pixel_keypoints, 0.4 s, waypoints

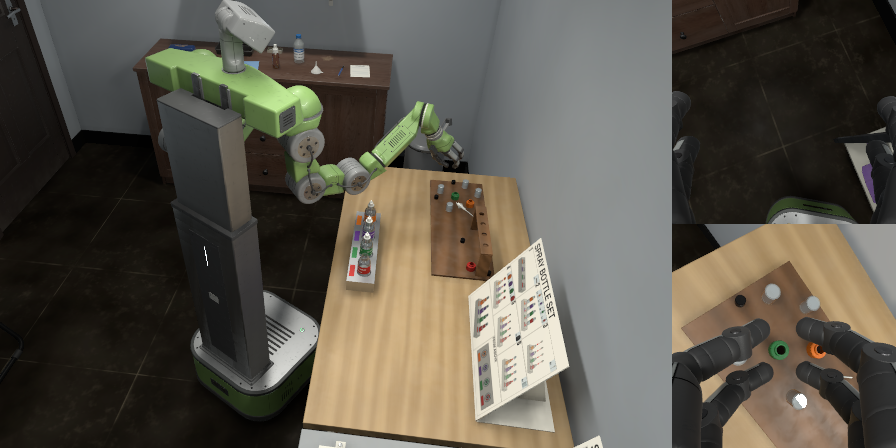R 417 -227 1972, 53 52 67, 70 19 -69, 18, tips 18 -17 146, 18 17 147, -18 17 146, -18 -16 146. L -192 -404 2249, 26 29 92, 88 32 -35, 126, tips 18 74 147, 18 -74 147, -18 -74 147, -18 74 147. Base. Camera 1254, 2 -76 -65

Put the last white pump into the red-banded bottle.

R630399491624431496632431506t500500500i500500500m500500500r500499500 L442331500468359499438345500t500500500i500500500m500500500r500500500 B500500500
